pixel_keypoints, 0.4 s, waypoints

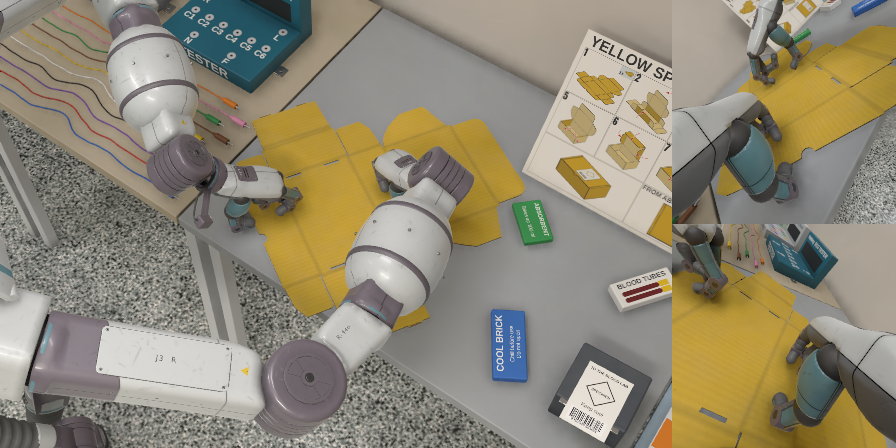R 108 -38 1776, 1 53 85, -38 -78 49, 34, tips 22 20 140, 23 96 142, 8 54 93. L -131 -10 1770, 7 52 85, -92 37 -15, 24, tips 24 -27 133, 25 -88 135, 8 -54 93. Base. Camera 1483, 0 -54 -84

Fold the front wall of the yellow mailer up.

R559422509562495507549459509t503500501i499505502m500500499 L425432498424490498442479498t501499500i499498502m500500500 B500500500
